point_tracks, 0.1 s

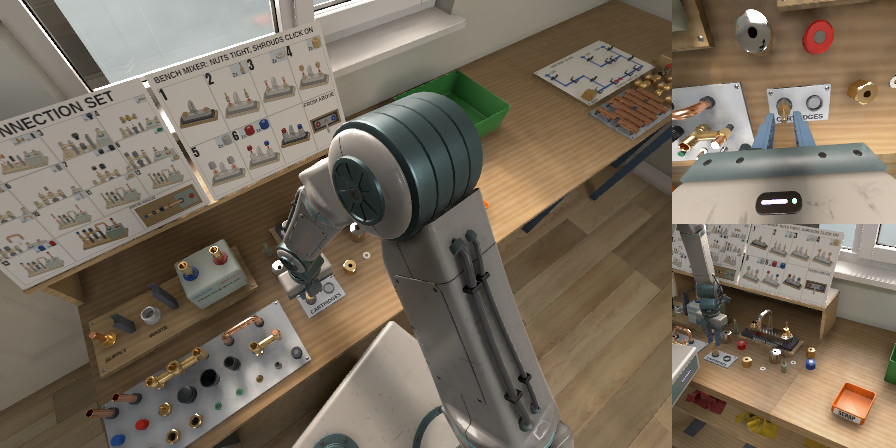R -67 164 757, -1 53 85, 84 -46 30, 26. Base. Head 41 58. Camera 797, 0 -53 -85
0: (304.2, 270.0, 0.655)
1: (299.9, 294.3, 0.750)
2: (315.9, 284.5, 0.764)
base: (0.000, 0.000, 0.000)
head: (0.718, 1.012)

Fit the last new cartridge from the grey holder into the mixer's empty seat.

0: (304.9, 273.4, 0.670)
1: (300.6, 296.7, 0.765)
2: (316.3, 287.0, 0.779)
head: (0.716, 1.011)
